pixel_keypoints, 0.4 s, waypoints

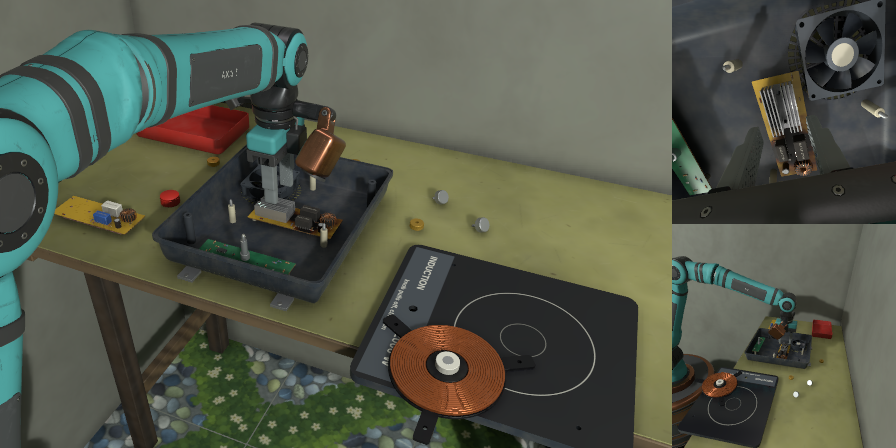R -93 -61 1047, -2 80 59, 38 -55 75, 46. Base. Camera 639, 1 -80 -59

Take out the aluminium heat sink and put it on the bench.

R442379523435489523452458522 B500500500
